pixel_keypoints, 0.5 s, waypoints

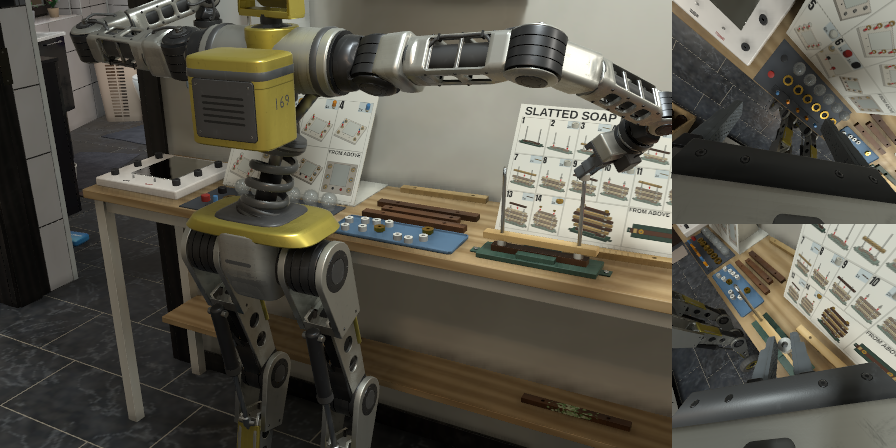R 483 -104 1493, -35 40 85, 86 -21 46, 19. L -305 -352 1924, 3 93 36, 100 -2 -3, 110. Base. Camera 670, -4 -93 -36

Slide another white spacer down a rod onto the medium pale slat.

R785435521738479520751474518 L373214500 B500500500
